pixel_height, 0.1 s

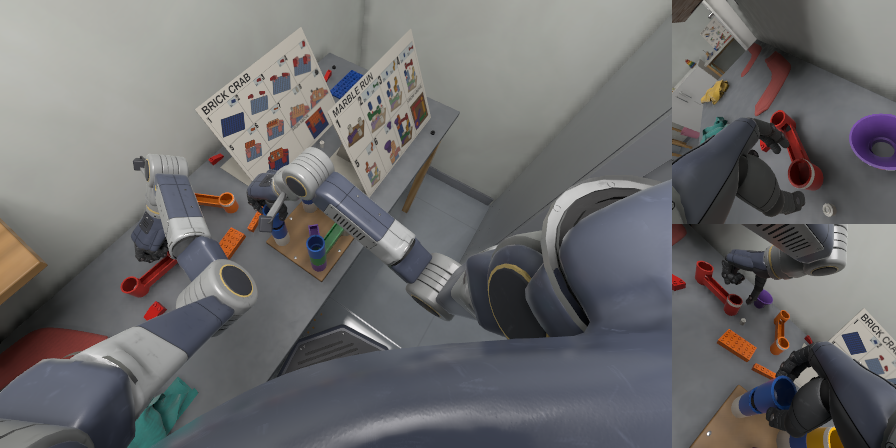R -152 608 336, 0 100 1, -88 0 48, 36, tips 15 18 124, 23 70 126, 7 69 125, -10 43 56, -22 42 51. L -428 687 284, 0 100 0, 69 0 72, 60, tips 15 -9 125, 24 -84 126, 6 -84 125, -10 -40 66, -21 -39 59. Base. Camera 785, 0 90 44, 100 0 0

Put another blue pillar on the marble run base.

R270211174504500500485t500511498i500495499m500494498r500500500l500500500 L166243098t500500500i500500500r500500500l500500499 B500500500
